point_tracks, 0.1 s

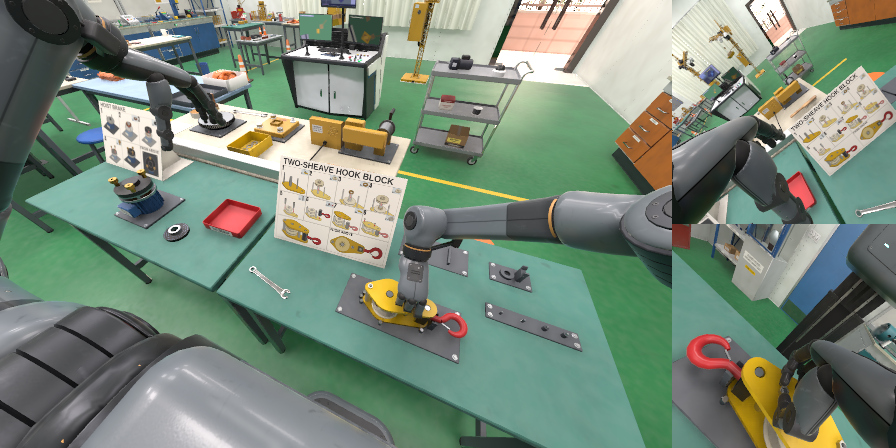R 193 205 585, 1 69 73, -24 71 -66, 2, tips 17 31 106, 25 56 108, 6 44 72, -13 40 64. L -273 -181 430, 0 68 73, -40 67 -62, 96, tips 17 13 122, 29 -106 123, 6 -107 125, -18 -107 121. Base. Camera 1438, 0 -68 -73
0: (421.3, 278.2, 0.497)
1: (409.0, 297.5, 0.592)
2: (408.8, 305.5, 0.577)
3: (0.017, 0.031, 0.106)
4: (0.025, 0.056, 0.108)
5: (0.006, 0.044, 0.072)
6: (-0.013, 0.040, 0.064)
10: (155.6, 50.9, 0.342)
11: (166.1, 142.2, 0.393)
12: (214.6, 117.3, 0.466)
13: (0.017, 0.013, 0.122)
14: (0.029, -0.106, 0.123)
15: (0.006, -0.107, 0.125)
16: (-0.018, -0.107, 0.121)
base: (0.000, 0.000, 0.000)

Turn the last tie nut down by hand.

0: (421.6, 277.2, 0.499)
1: (410.6, 298.0, 0.591)
2: (406.6, 303.4, 0.581)
3: (0.018, 0.036, 0.105)
4: (0.025, 0.050, 0.106)
5: (0.006, 0.044, 0.069)
6: (-0.013, 0.040, 0.061)
10: (155.3, 51.1, 0.342)
11: (165.8, 142.5, 0.393)
12: (214.3, 117.5, 0.466)
